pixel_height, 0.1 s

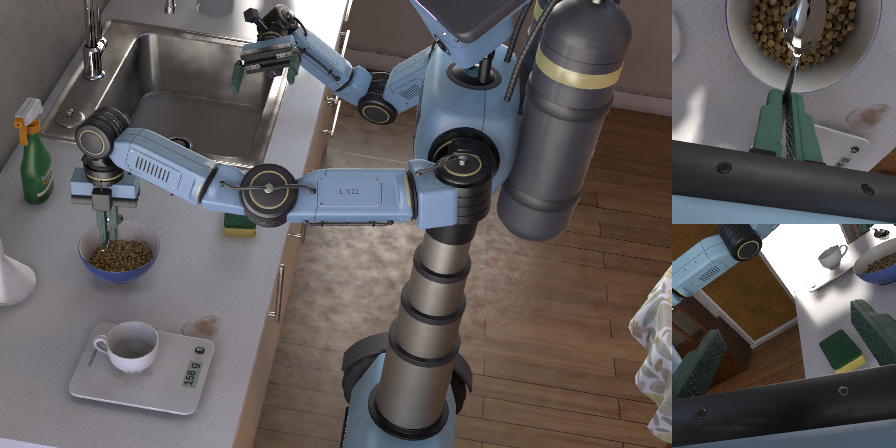R -36 1138 1739, -10 7 -99, -92 37 11, 110. L -286 1228 1351, 2 100 -8, 100 -2 -1, 6. Camera 1371, 7 65 75, 99 -10 0

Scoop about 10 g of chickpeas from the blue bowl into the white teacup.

R262081233 L107234145496508501494
